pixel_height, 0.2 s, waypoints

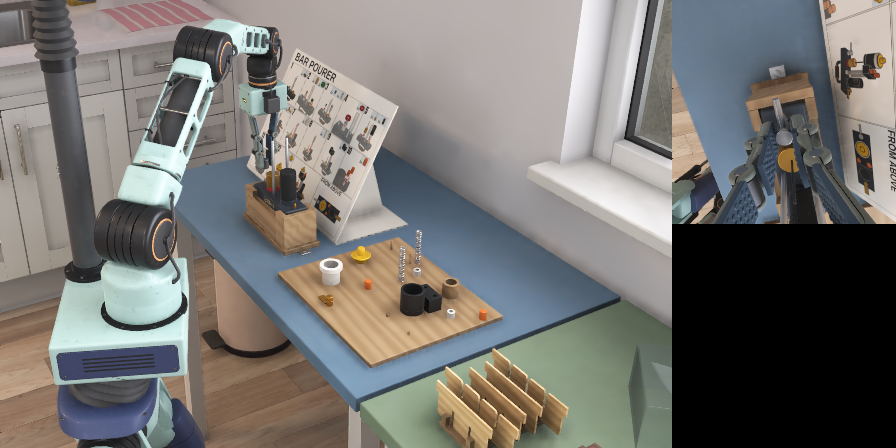R -161 848 1892, 0 100 1, 84 0 54, 15. Base. Camera 1001, 0 48 88, 100 -1 0

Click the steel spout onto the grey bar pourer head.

R264163136500500500493
